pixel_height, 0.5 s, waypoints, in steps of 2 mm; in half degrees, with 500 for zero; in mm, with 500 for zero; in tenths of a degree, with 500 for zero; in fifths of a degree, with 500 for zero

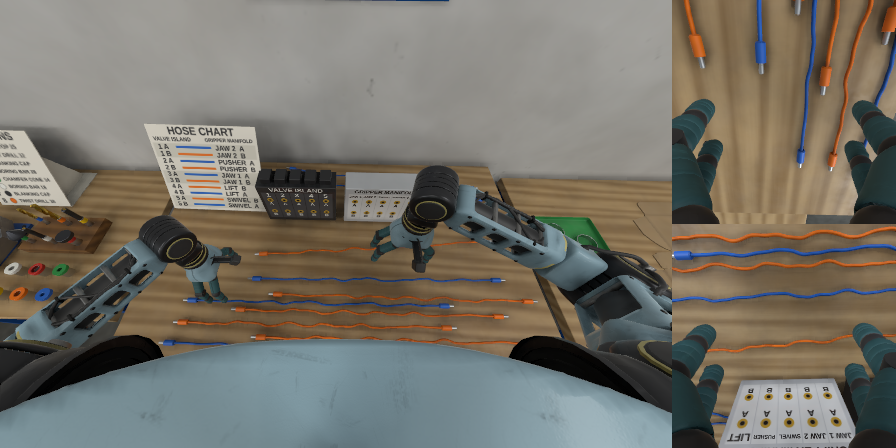R 154 500 217, 0 100 0, -100 0 4, 104, tips 19 -60 132, 19 60 132, -19 60 132, -19 -60 132. L -303 585 183, 0 100 0, 1 0 -100, 104, tips 19 60 131, 19 -61 131, -19 -61 131, -19 61 131. Base. Head 0 60. Camera 1575, 0 86 51, 100 0 0

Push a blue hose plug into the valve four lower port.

R420247522500532500460t500522500i500479500m500480500r500520500 L228274489500500500459t500478500i500521500m500521500r500479500 B500500500
